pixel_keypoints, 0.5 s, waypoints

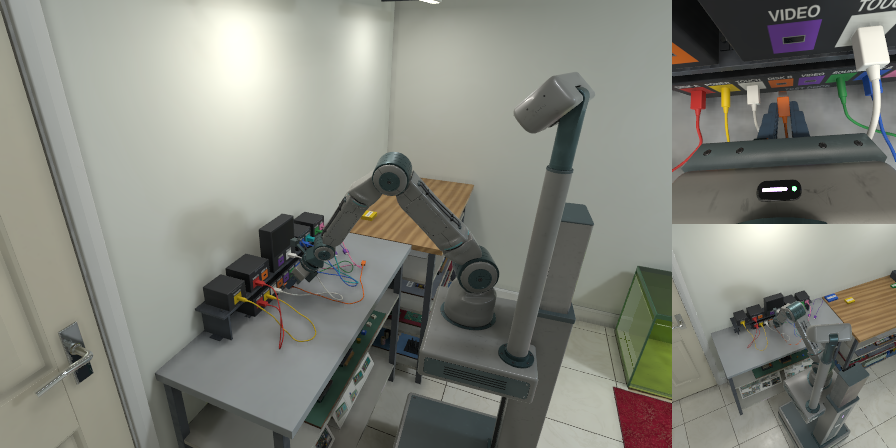R -160 211 1446, -55 61 56, 43 -38 82, 16. Base. Camera 848, 0 -91 -42

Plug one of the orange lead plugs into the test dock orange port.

R468558503449588507453585498 B500500500
